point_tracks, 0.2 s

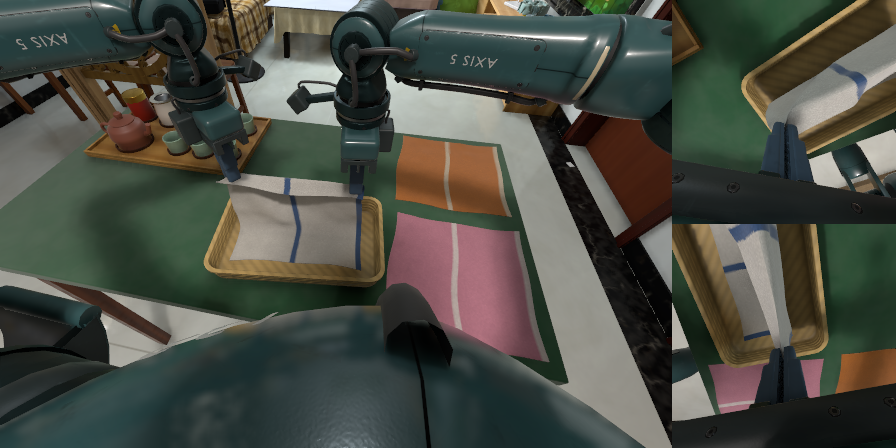R 33 -65 452, 1 62 79, 6 -78 62, 3. L -172 -86 449, 0 63 78, 66 58 -47, 2. Base. Head 12 52. Camera 456, 0 -62 -79
0: (359.5, 116.6, 0.358)
1: (354.8, 188.5, 0.445)
2: (355.0, 178.9, 0.459)
10: (202.3, 98.8, 0.355)
11: (233.2, 174.1, 0.443)
12: (226.6, 167.3, 0.454)
base: (0.000, 0.000, 0.000)
head: (0.210, 0.907)

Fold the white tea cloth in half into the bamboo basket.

0: (358.5, 121.4, 0.377)
1: (354.6, 190.1, 0.463)
2: (354.7, 179.8, 0.479)
10: (208.3, 103.4, 0.372)
11: (237.0, 175.2, 0.460)
12: (230.0, 168.1, 0.471)
